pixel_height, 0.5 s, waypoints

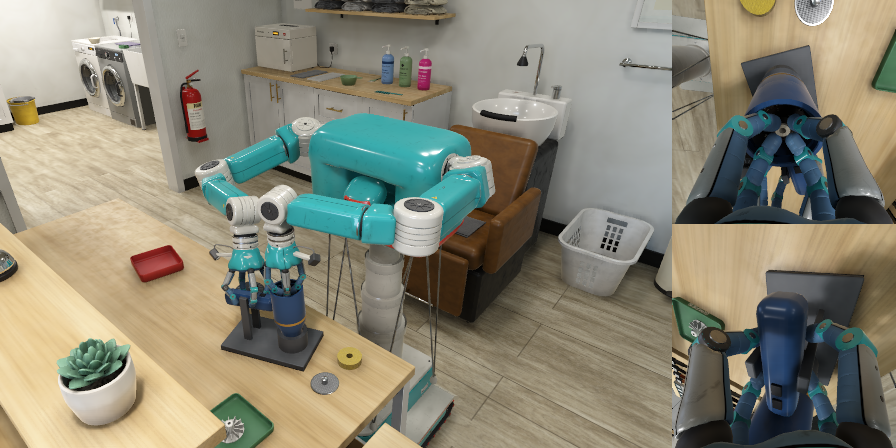R -218 700 907, 1 94 -35, 90 14 42, 50, tips 0 -30 121, 33 0 122, 0 33 122, -31 0 122. L -121 649 874, 2 100 -4, 21 -5 -98, 13, tips 0 14 123, 13 0 123, 0 -13 122, -12 0 122. Base. Camera 819, -1 48 88, 100 1 0

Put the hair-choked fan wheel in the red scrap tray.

R247299118499501501485t500515495i471503487m502470486r525503489 L286292163500500498487t500468474i459500461m500539461r539500462 B500500500
